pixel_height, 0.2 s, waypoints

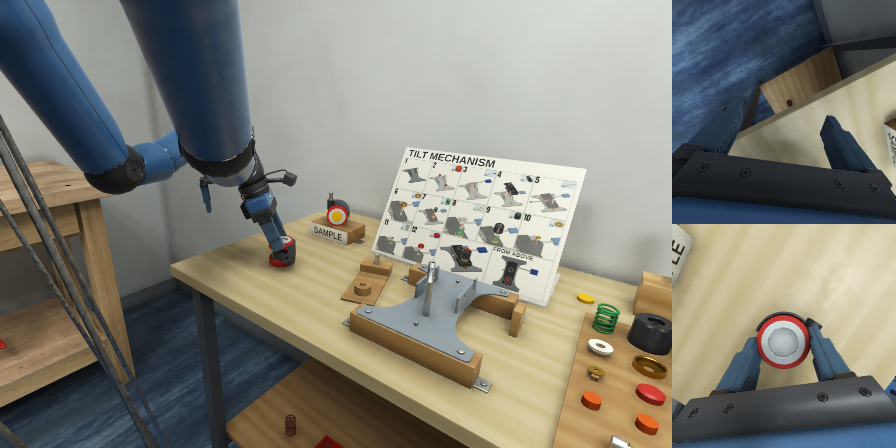R -129 341 818, 37 93 3, 6 0 -100, 59. L -296 309 991, 6 99 10, 97 -8 25, 94. Base. Camera 407, 1 34 94, 100 -2 0

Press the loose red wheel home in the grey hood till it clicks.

R278240063500500500490 L227204097 B500500500
